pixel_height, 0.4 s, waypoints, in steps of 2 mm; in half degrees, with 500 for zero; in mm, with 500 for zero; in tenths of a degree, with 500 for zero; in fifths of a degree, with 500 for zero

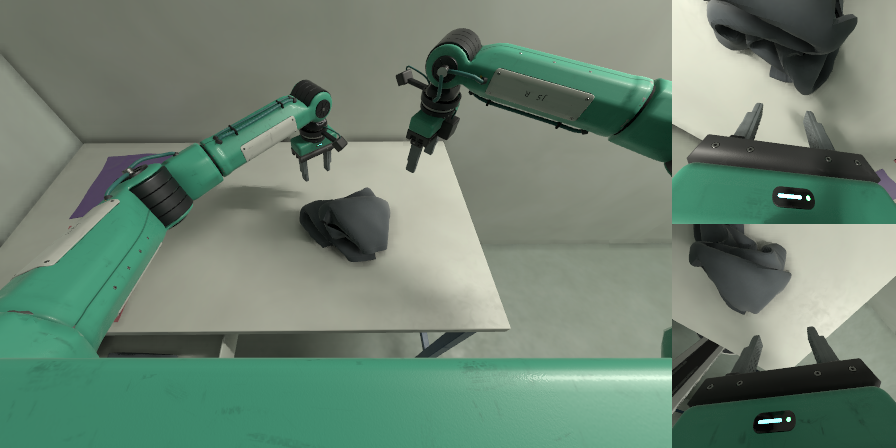R 191 421 484, 0 100 1, 65 0 76, 67. L -56 549 573, 0 100 -1, -81 -1 -58, 61. Base. Head 0 54. Camera 1484, 0 82 58, 100 0 0

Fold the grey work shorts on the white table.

R420156531 L326179445501532500494 B500500500 E501500
